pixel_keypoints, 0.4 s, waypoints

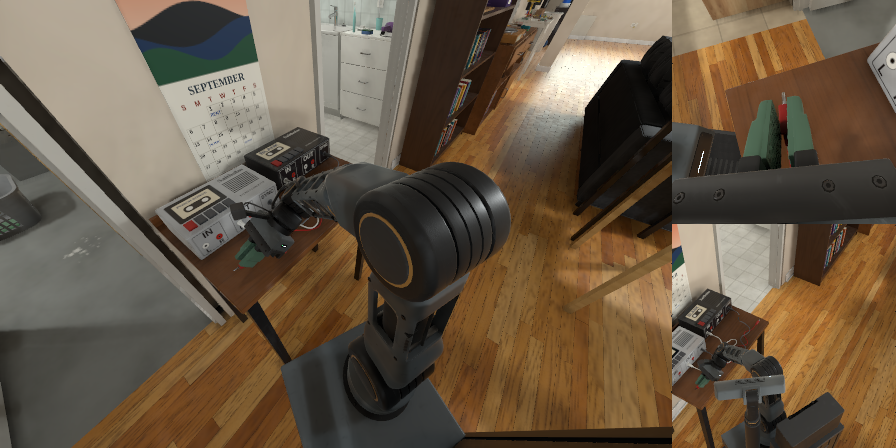R -200 78 515, -69 72 8, -63 -65 42, 10. Base. Camera 488, 0 -68 -73

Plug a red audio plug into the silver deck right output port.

R459497462417535515417524509 B500500500
